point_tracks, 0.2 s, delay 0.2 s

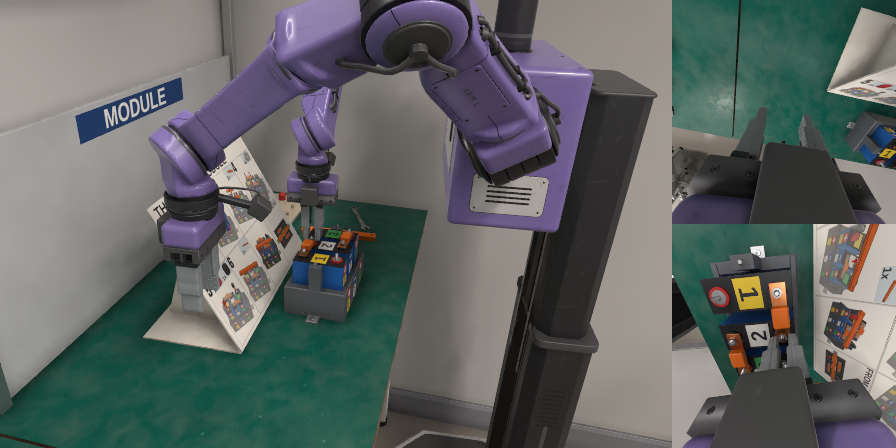R -48 17 1109, -3 90 44, -99 -9 12, 13. L -189 95 758, -3 90 44, 18 -43 89, 46. Base. Camera 1435, 3 -90 -44
0: (312.1, 176.3, 1.056)
1: (319.5, 231.8, 1.107)
2: (303.6, 230.4, 1.111)
10: (192.8, 212.8, 0.705)
11: (209.3, 278.5, 0.787)
12: (190.6, 303.7, 0.729)
base: (0.000, 0.000, 0.000)

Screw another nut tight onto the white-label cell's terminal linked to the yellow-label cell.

0: (307.8, 176.7, 1.054)
1: (313.7, 229.3, 1.117)
2: (301.1, 233.9, 1.097)
10: (192.7, 213.0, 0.706)
11: (209.2, 278.6, 0.787)
12: (190.5, 303.8, 0.729)
